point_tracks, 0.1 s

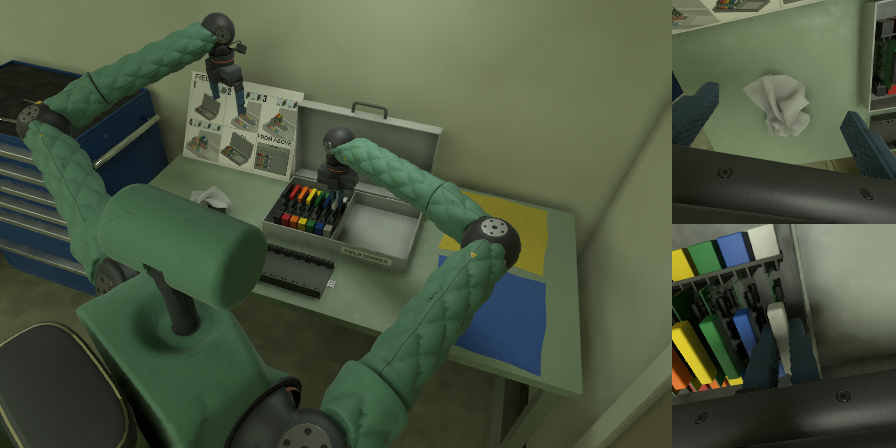R 3 -67 1381, -3 73 68, 94 25 -23, 11. L -319 -361 1365, -3 73 68, 72 49 -49, 110. Base. Camera 1835, 3 -73 -68
0: (337.4, 168.2, 1.299)
1: (331.0, 199.5, 1.384)
2: (340.8, 202.0, 1.377)
10: (221.8, 61.7, 1.283)
11: (240.9, 109.1, 1.333)
12: (214.1, 93.5, 1.396)
base: (0.000, 0.000, 0.000)

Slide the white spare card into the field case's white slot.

0: (337.0, 169.8, 1.303)
1: (332.5, 201.4, 1.387)
2: (338.8, 203.0, 1.382)
10: (221.8, 61.8, 1.283)
11: (241.0, 109.1, 1.333)
12: (214.1, 93.5, 1.396)
